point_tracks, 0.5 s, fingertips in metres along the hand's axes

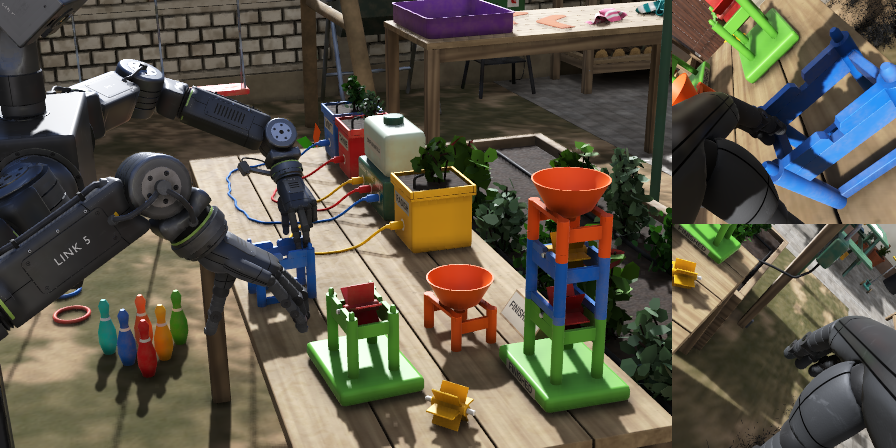R -91 110 1116, 4 94 35, 98 -9 15, 81, tips 13 -10 103, 18 89 104, 3 90 105, -11 90 102, -24 88 86. L -82 26 1942, 6 95 32, -36 -28 89, 81, tips 13 11 103, 20 -88 105, 5 -88 105, -9 -33 56, -18 -33 50. Base. Camera 795, -4 -94 -35
0: (247.0, 221.3, 1.074)
1: (209.4, 326.0, 1.109)
2: (298.3, 316.2, 1.124)
3 thumb: (0.013, -0.010, 0.103)
4 index: (0.018, 0.089, 0.104)
5 middle: (0.003, 0.090, 0.105)
6 ring: (-0.011, 0.090, 0.102)
7 little: (-0.024, 0.088, 0.086)
10: (288.2, 177.7, 1.904)
11: (285.0, 229.3, 1.987)
12: (301.6, 244.1, 1.897)
13 thumb: (0.013, 0.011, 0.103)
14 index: (0.020, -0.088, 0.105)
15 middle: (0.005, -0.088, 0.105)
16 ring: (-0.009, -0.033, 0.056)
17 little: (-0.018, -0.033, 0.050)
base: (0.000, 0.000, 0.000)

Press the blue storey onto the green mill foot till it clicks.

0: (249.3, 220.6, 1.076)
1: (211.5, 325.1, 1.111)
2: (300.3, 315.4, 1.126)
10: (285.1, 158.7, 1.872)
11: (280.6, 210.2, 1.959)
12: (296.6, 226.6, 1.870)
14 index: (0.020, -0.090, 0.104)
